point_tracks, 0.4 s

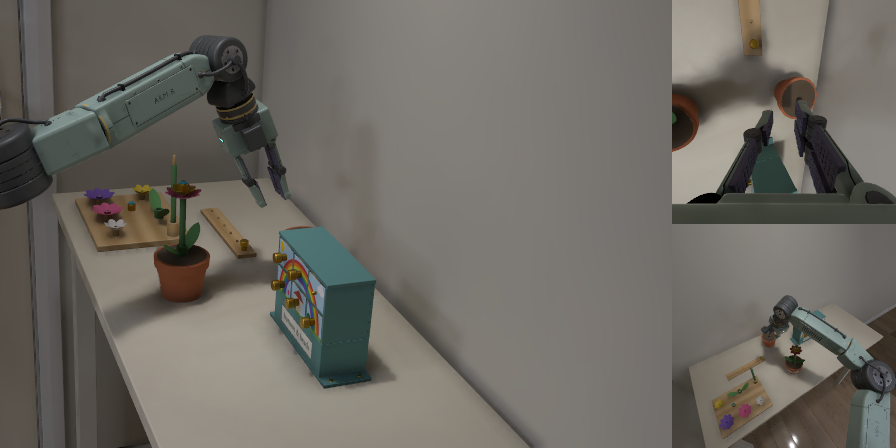R -110 -55 1617, 28 81 52, 86 -46 24, 28. Base. Camera 746, 8 -92 -39
0: (244.2, 127.6, 1.555)
1: (255.7, 196.1, 1.612)
2: (280.8, 183.3, 1.623)
base: (0.000, 0.000, 0.000)

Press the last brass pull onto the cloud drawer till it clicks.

0: (272.1, 129.9, 1.665)
1: (259.3, 196.8, 1.705)
2: (284.4, 192.9, 1.724)
